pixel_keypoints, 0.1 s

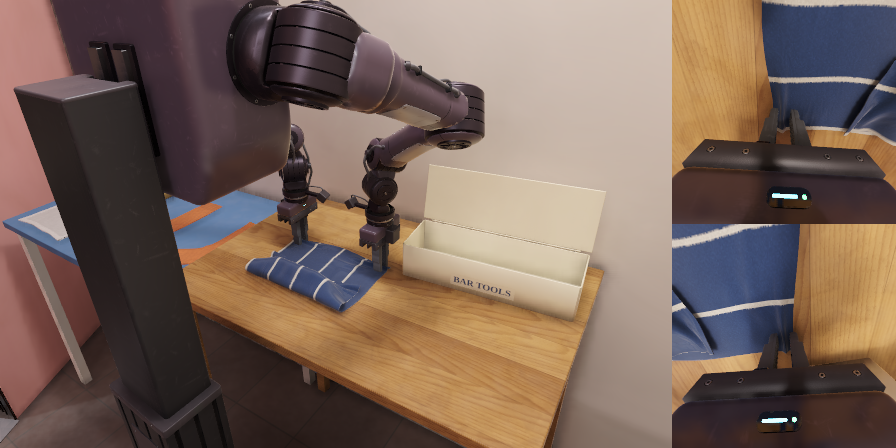R 110 98 1164, 6 87 48, 60 -42 69, 16. L -96 39 1297, 6 88 48, -59 42 -69, 16. Base. Camera 659, -5 -88 -48

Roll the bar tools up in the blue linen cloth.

R542497499539565500545557496 L459463498460525501466518496 B500500500
